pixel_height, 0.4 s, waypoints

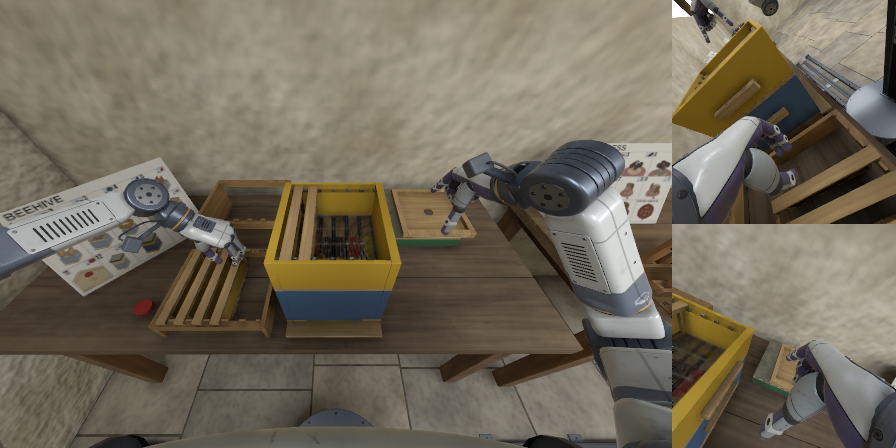R 228 325 367, -25 95 16, 6 -15 99, 71, tips 15 -12 123, 15 103 124, 6 43 74, -10 40 66, -22 39 60. L -287 488 342, 0 100 0, -100 0 0, 27, tips 15 -26 125, 23 -68 125, 6 -68 126, -9 -40 66, -21 -39 60. Base. Head 0 46. Camera 683, 0 72 70, 100 0 0

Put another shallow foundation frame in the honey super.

R439206358500500500499t500500500i500502500m500500500r500500500l500500500 L227277113500500500500t500500500i500500500m500500500r500500500l500500499 B500500500
